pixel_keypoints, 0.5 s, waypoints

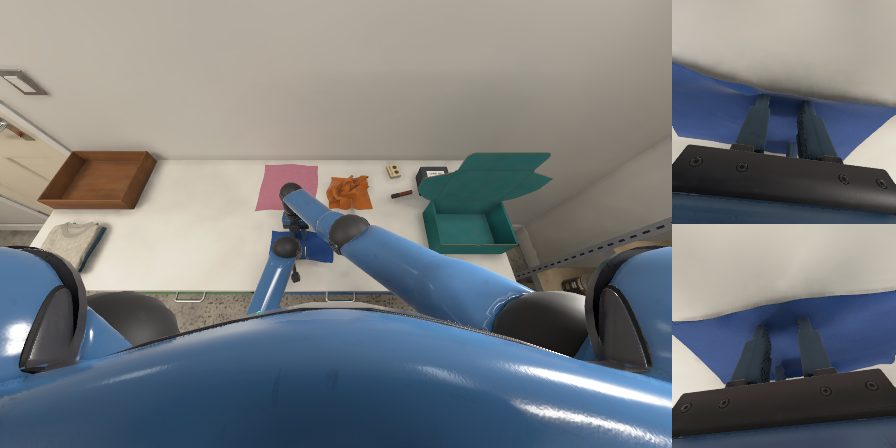R -149 50 907, 0 67 74, 100 1 0, 31. L -146 118 873, -1 21 98, -100 -1 0, 32. Base. Head 0 63. Camera 847, 0 -46 -89

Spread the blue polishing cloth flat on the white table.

R460487503455518503471518503 L456540505454543504470545504 B500500500
